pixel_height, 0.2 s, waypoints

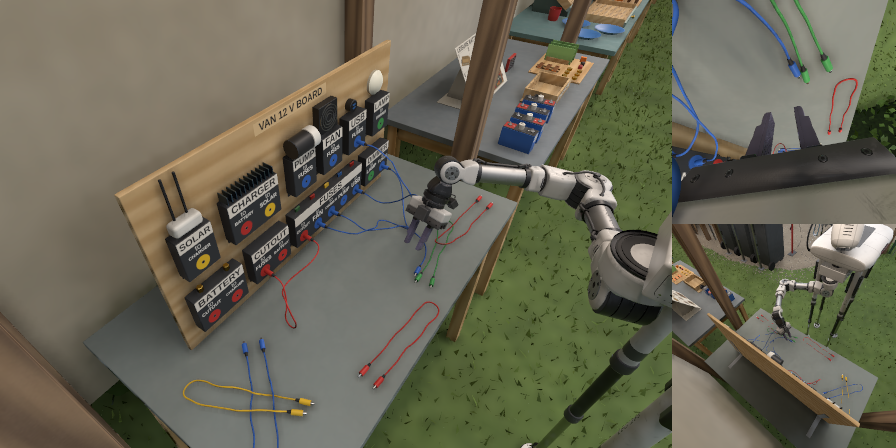R 211 843 822, -36 87 -34, 69 0 -72, 29. Base. Camera 946, -1 68 73, 100 1 0

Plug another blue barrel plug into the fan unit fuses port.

R422250071500467499500 B501500500
